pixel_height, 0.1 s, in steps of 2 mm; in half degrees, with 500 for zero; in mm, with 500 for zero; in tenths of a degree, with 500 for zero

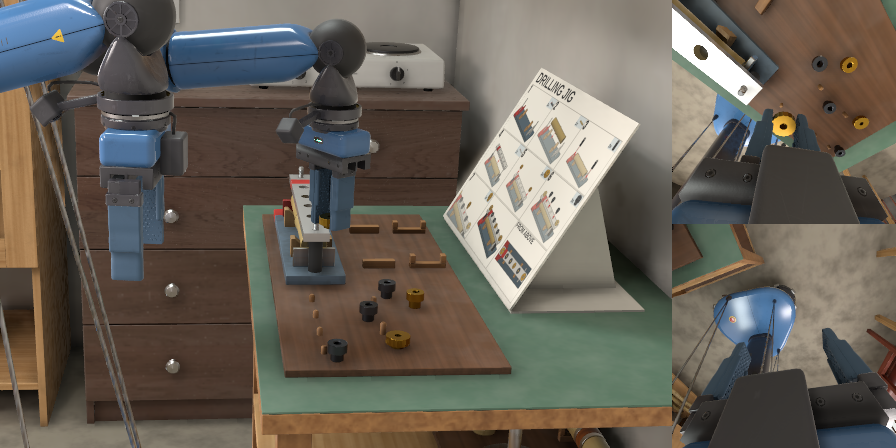R -178 348 973, 0 100 0, -2 0 -100, 94. L 9 430 1356, 0 100 0, 64 0 -76, 29. Base. Camera 1295, 1 31 95, 100 -4 0

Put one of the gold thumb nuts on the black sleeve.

R137247474 L327211434500455500471 B500500500
